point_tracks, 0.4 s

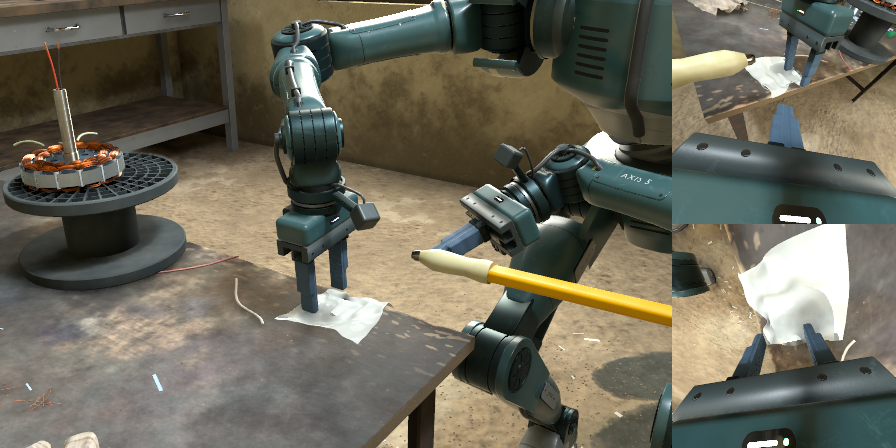R -15 86 885, 6 90 44, -57 39 -72, 53. L 130 43 888, -85 52 -6, -28 -35 90, 0. Camera 432, -2 -92 -38
0: (316.8, 204.8, 0.833)
1: (339.6, 276.9, 0.912)
2: (306.3, 303.1, 0.859)
10: (513.1, 207.9, 0.896)
11: (432.3, 253.2, 0.897)
12: (438.6, 259.2, 0.879)

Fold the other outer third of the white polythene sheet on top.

0: (319.8, 203.0, 0.844)
1: (346.0, 271.1, 0.929)
2: (306.9, 302.1, 0.868)
10: (531.6, 215.8, 0.877)
11: (448.3, 261.3, 0.883)
12: (454.7, 267.8, 0.864)
